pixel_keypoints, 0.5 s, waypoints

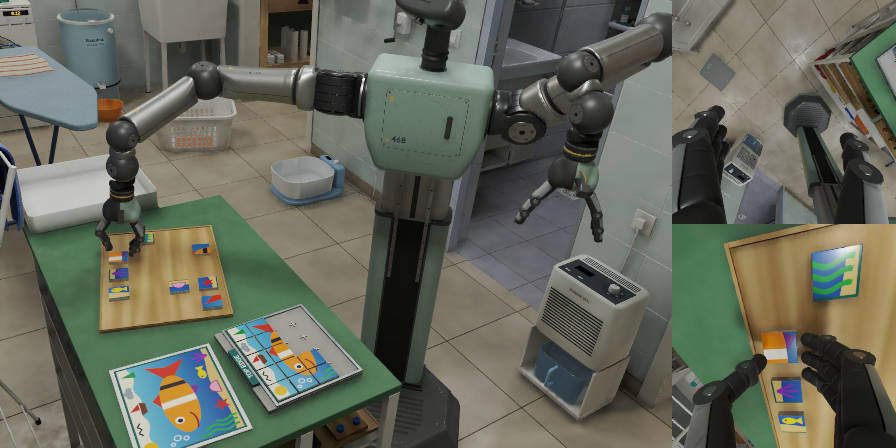R -566 57 1694, -18 85 49, 96 4 29, 39, tips 0 -29 145, 23 28 147, 0 28 147, -23 28 147. L 445 -2 1286, -7 86 51, -98 -16 14, 126, tips 0 76 145, 23 -74 147, 0 -74 147, -23 -74 147. Base. Camera 1003, 7 -86 -51

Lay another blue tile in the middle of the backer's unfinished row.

R285473502272531501298532502t500500500i500499500m500500500r500500500 L736417500683488500758506500 B500500500
